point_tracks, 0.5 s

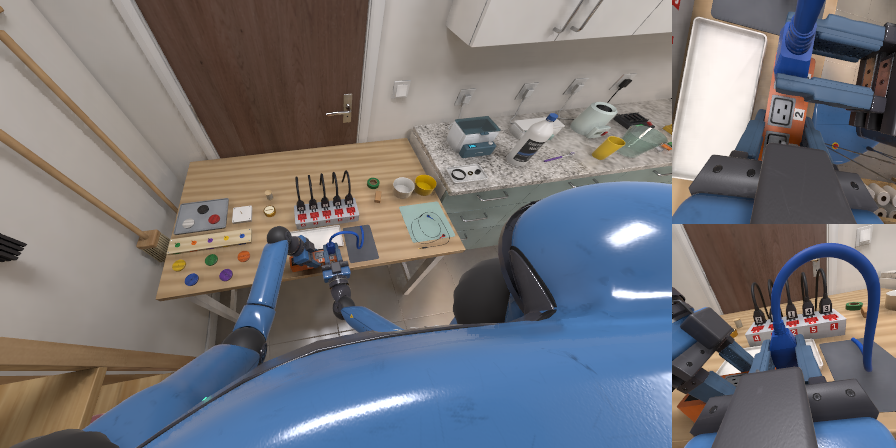R -20 91 868, -21 -82 53, 98 -18 11, 33. L -82 134 901, 44 41 80, 21 82 -53, 50. Camera 870, 0 -54 -84
0: (336.4, 277.0, 0.805)
1: (322.8, 248.3, 0.865)
2: (336.5, 245.7, 0.871)
10: (296.8, 247.4, 0.805)
11: (315.7, 265.3, 0.883)
12: (312.9, 249.3, 0.920)

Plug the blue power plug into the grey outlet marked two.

0: (336.1, 277.0, 0.805)
1: (326.8, 247.5, 0.867)
2: (332.0, 246.5, 0.869)
10: (296.5, 247.5, 0.805)
11: (315.9, 267.0, 0.879)
12: (312.6, 247.8, 0.923)
